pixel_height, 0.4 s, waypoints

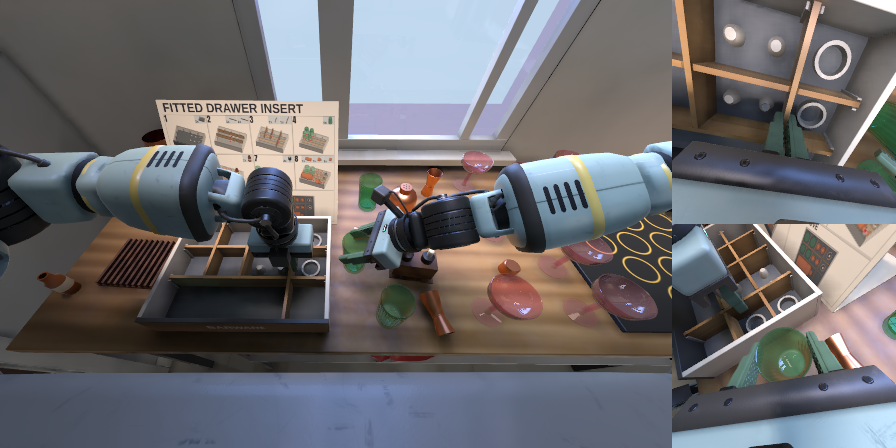R 33 414 264, -66 70 26, 36 0 93, 61. L -99 446 234, 0 100 0, 100 0 -1, 5. Base. Head 0 52. Camera 494, 0 79 62, 100 0 0

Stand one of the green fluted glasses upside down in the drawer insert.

R350244080500500500490 L290265044500500500511 B500500500
